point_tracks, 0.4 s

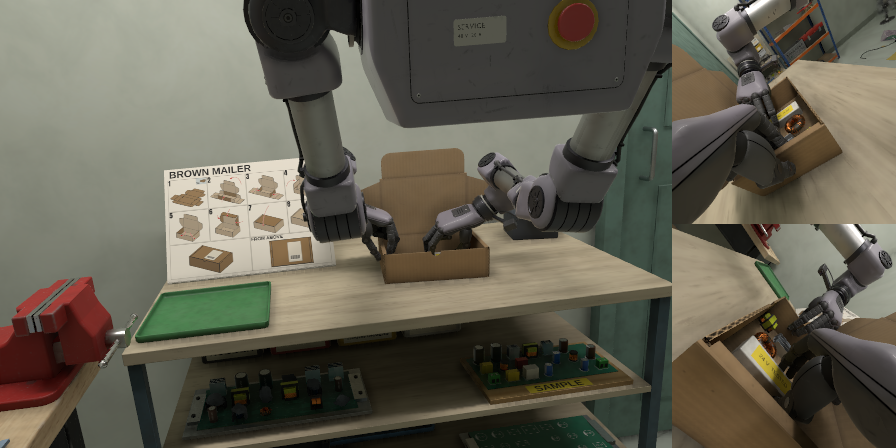R 259 78 1191, -18 84 52, -98 -14 -12, 34, tips 15 23 124, 23 72 125, 5 71 125, -11 40 58, -27 38 54. L 111 72 1164, 22 94 25, -98 22 1, 5, tips 15 -36 124, 21 -55 126, 5 -57 125, -12 -43 56, -28 -41 50. Base. Camera 1268, -8 -97 -25
0: (457.4, 213.2, 1.129)
1: (452.8, 256.7, 1.194)
2: (431.3, 253.7, 1.188)
3: (0.015, 0.023, 0.124)
4: (0.023, 0.072, 0.125)
5: (0.005, 0.071, 0.125)
6: (-0.011, 0.040, 0.058)
7: (-0.027, 0.038, 0.054)
10: (372.0, 204.9, 1.135)
11: (376.9, 254.4, 1.165)
12: (387.1, 252.1, 1.164)
13: (0.015, -0.036, 0.124)
14: (0.021, -0.055, 0.126)
15: (0.005, -0.057, 0.125)
16: (-0.012, -0.043, 0.056)
17: (-0.028, -0.041, 0.050)
base: (0.000, 0.000, 0.000)

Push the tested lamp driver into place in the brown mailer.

0: (457.6, 213.2, 1.133)
1: (453.3, 256.6, 1.198)
2: (431.1, 253.5, 1.192)
3: (0.015, 0.021, 0.124)
4: (0.023, 0.073, 0.125)
5: (0.005, 0.073, 0.125)
6: (-0.012, 0.042, 0.056)
7: (-0.027, 0.039, 0.051)
10: (371.9, 204.6, 1.135)
11: (376.4, 254.2, 1.165)
12: (387.4, 251.7, 1.165)
13: (0.015, -0.035, 0.124)
14: (0.021, -0.057, 0.126)
15: (0.005, -0.058, 0.125)
17: (-0.028, -0.040, 0.051)
